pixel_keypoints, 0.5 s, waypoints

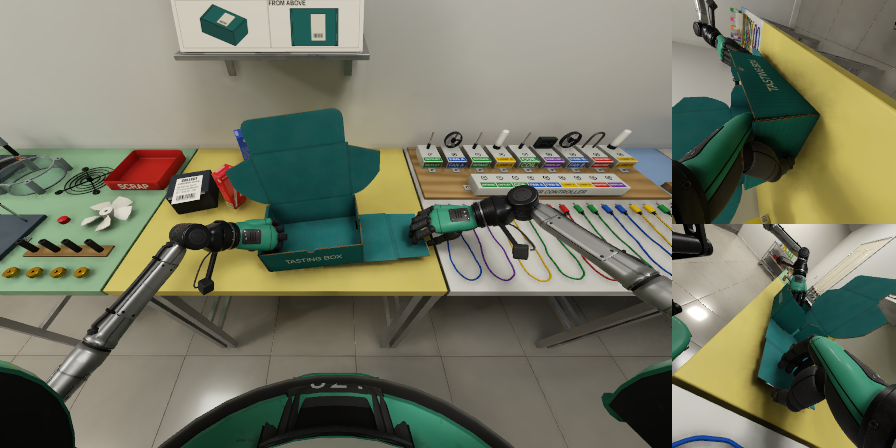R 230 45 606, -26 48 84, -96 -19 -20, 30, tips 14 25 124, 21 69 125, 4 69 125, -13 70 122, -27 72 109. L -176 46 634, -1 4 100, -100 -1 -1, 6, tips 16 -36 124, 20 -58 125, 5 -57 125, -12 -54 122, -27 -55 109. Base. Head 0 48. Camera 1393, 0 -64 -77

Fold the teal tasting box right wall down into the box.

R613497525593531522573527521t500500500i500500500m500500500r500500500l500500500 L422531516433526513439527513t500490497i500505499m500502499r500502499l500500500 B500500500
